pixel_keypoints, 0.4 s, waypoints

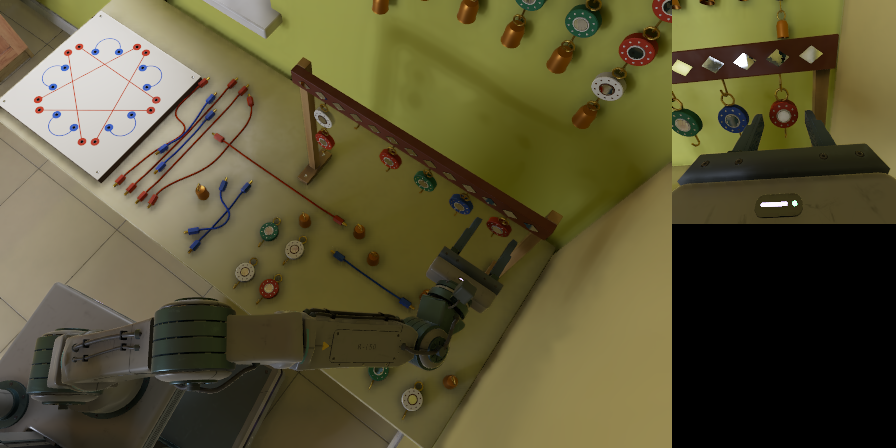R 266 21 877, 60 -74 31, 80 56 -22, 58. Base. Camera 1131, -1 -36 -93

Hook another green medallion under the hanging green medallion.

R578673468589585520626623519 B500500500
